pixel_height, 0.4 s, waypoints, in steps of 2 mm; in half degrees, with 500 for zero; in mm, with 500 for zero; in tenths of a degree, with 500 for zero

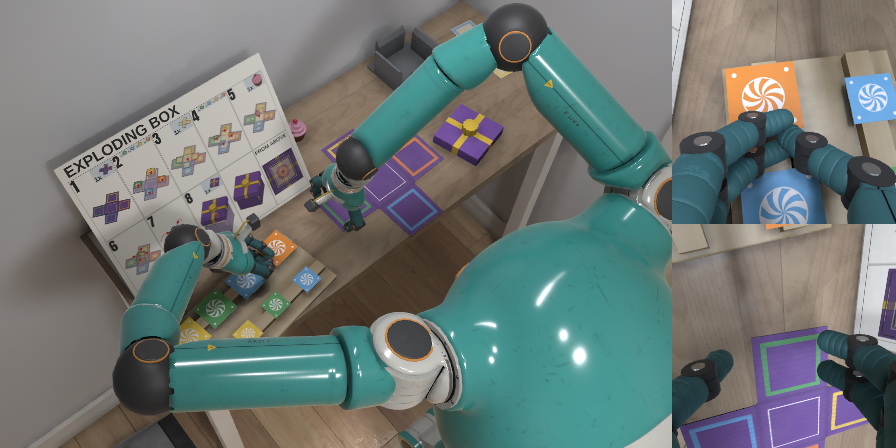R -6 1156 746, -17 96 22, -61 -27 74, 58, tips 0 -44 146, 12 31 147, -12 31 147. L -135 1196 658, 45 82 36, 63 0 -78, 0, tips 0 4 144, 12 -2 146, -12 -2 146. Base. Camera 2021, 0 85 52, 100 0 0

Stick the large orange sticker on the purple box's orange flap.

R326209431503500502475t500518500i500493500m500493500 L266258409500500500500t500500500i500499500 B500500500
